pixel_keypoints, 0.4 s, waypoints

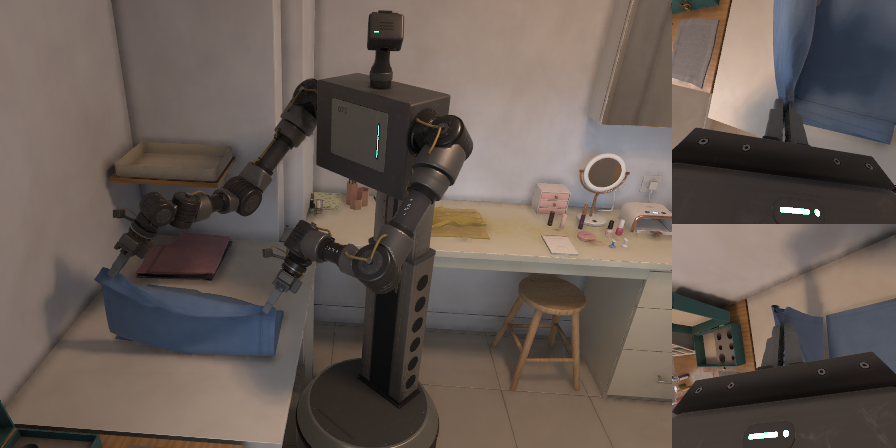R -594 128 1439, -59 81 9, 1 -10 100, 4. L -192 235 1499, -54 84 0, 2 1 100, 5. Base. Camera 1062, 3 -89 -46

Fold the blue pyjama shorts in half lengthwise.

R305522507279576510282575504 L455573505432626501431627507 B500500500
